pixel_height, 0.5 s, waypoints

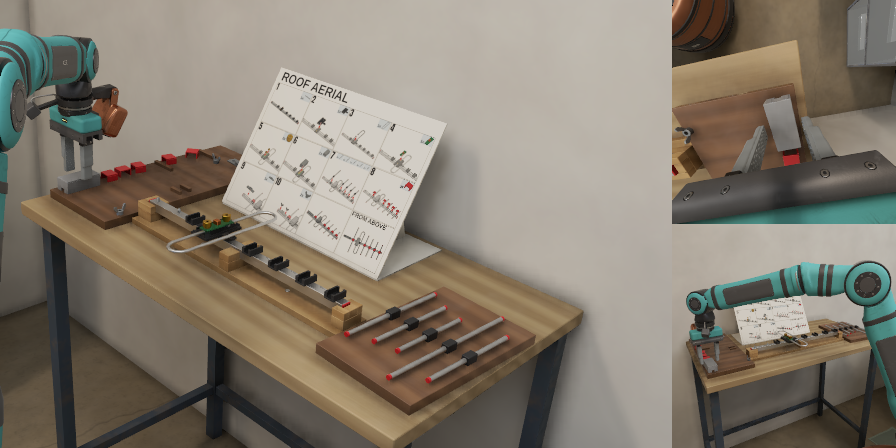R -464 674 1614, 0 100 0, -76 0 65, 49. Camera 731, 3 42 91, 100 -8 0

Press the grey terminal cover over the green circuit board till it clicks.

R078174044500500500500
